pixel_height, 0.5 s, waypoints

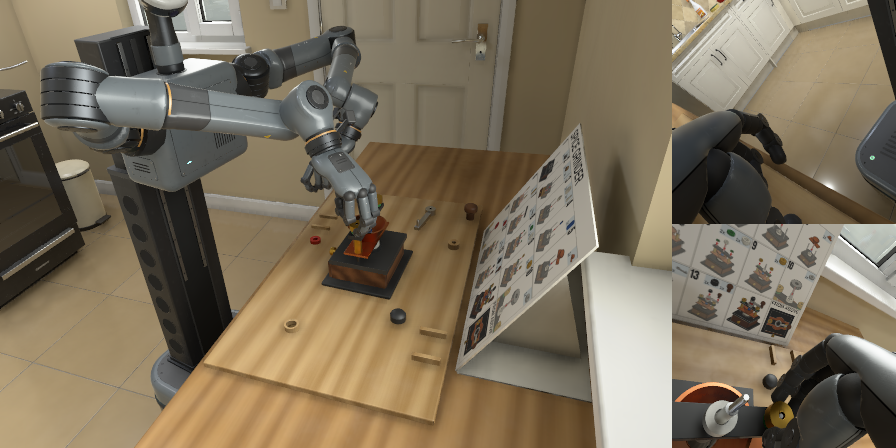R 5 459 758, -1 100 0, 60 1 -80, 21, tips 17 28 124, 25 66 125, 6 64 125, -13 40 66. L -58 559 1091, 0 100 1, 78 -1 63, 30, tips 17 -15 108, 27 -78 109, 6 -44 74, -13 -40 66. Base. Camera 610, -3 52 85, 100 7 0

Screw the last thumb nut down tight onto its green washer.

R355222152500545499482t503521493i499486496m500491496r500500495 L327188052500500500501t500501500i500500500m500500500r500500500 B500500500
